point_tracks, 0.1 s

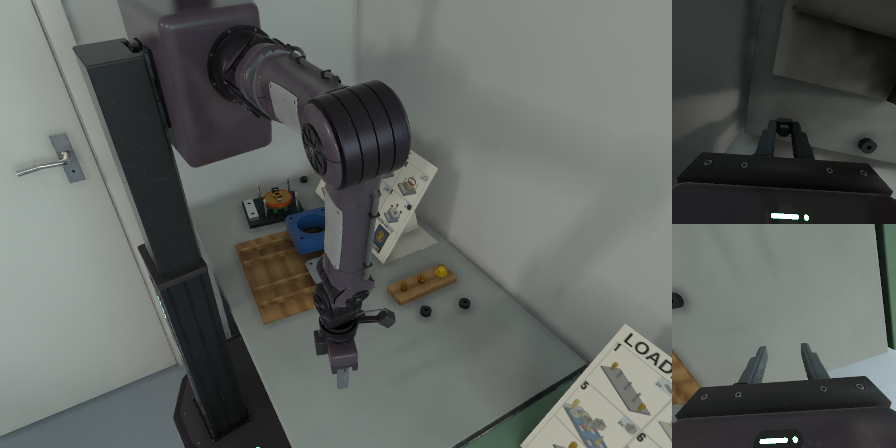R 8 286 864, 2 79 61, 18 60 -78, 48. L 37 -231 1589, 2 79 61, -80 38 -46, 21. Base. Camera 1590, -2 -79 -61
0: (338.0, 329.7, 0.790)
1: (335.9, 354.5, 0.890)
2: (342.2, 384.2, 0.837)
10: (344.8, 128.5, 1.516)
11: (340.6, 160.9, 1.580)
12: (349.6, 157.4, 1.599)
base: (0.000, 0.000, 0.000)

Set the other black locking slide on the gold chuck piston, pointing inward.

0: (337.8, 329.7, 0.790)
1: (335.8, 354.5, 0.890)
2: (342.1, 384.2, 0.837)
10: (344.9, 125.2, 1.508)
11: (343.1, 157.2, 1.576)
12: (347.2, 155.3, 1.587)
base: (0.000, 0.000, -0.001)
